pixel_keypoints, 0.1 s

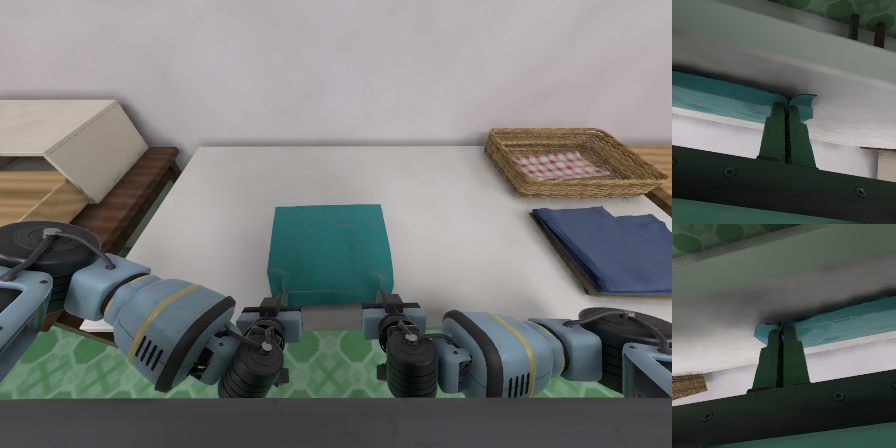R 104 164 542, -1 -18 98, -100 2 -1, 2. L -123 169 536, -2 -18 98, -100 2 -2, 2. Base. Head 0 50. Camera 544, 0 -64 -77

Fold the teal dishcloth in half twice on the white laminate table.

R559623480548587487541588487 L430629480440592487447591487 B500500500
